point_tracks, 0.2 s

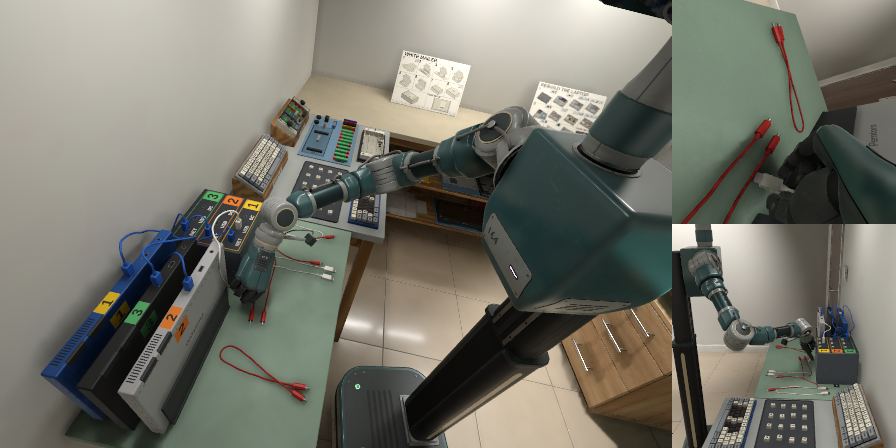R -224 172 773, -57 59 58, 7 73 -68, 10, tips 16 29 124, 15 64 126, 6 43 74, -10 41 66, -21 39 60. Base. Camera 716, 16 -72 -68
0: (266.4, 267.9, 0.704)
1: (245.9, 286.9, 0.783)
2: (244.4, 297.5, 0.763)
3: (0.016, 0.029, 0.124)
4: (0.015, 0.064, 0.126)
5: (0.006, 0.043, 0.074)
6: (-0.010, 0.041, 0.066)
7: (-0.021, 0.039, 0.060)
base: (0.000, 0.000, 0.000)

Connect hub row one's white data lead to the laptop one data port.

0: (266.1, 269.3, 0.707)
1: (245.9, 288.3, 0.786)
2: (244.4, 298.8, 0.766)
4: (0.016, 0.064, 0.126)
6: (-0.010, 0.041, 0.065)
